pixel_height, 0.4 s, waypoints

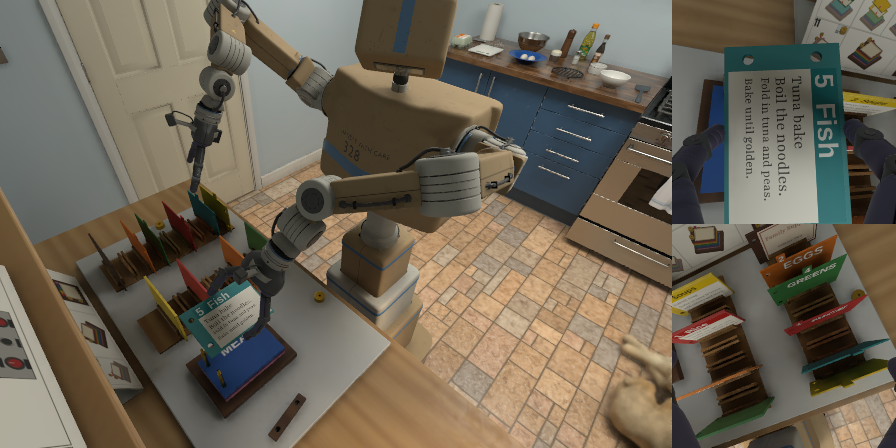R -347 523 753, -37 88 -29, -36 16 92, 126, tips 0 -92 134, 0 91 135. L -185 607 410, -60 76 -25, -70 -34 63, 98, tips 0 58 146, 0 -56 147. Base. Camera 786, 2 67 74, 100 -4 0

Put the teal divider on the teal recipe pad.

R191179204506460520500t500500500i500499501 L236330141484506462485t500494501i500510501 B500500500
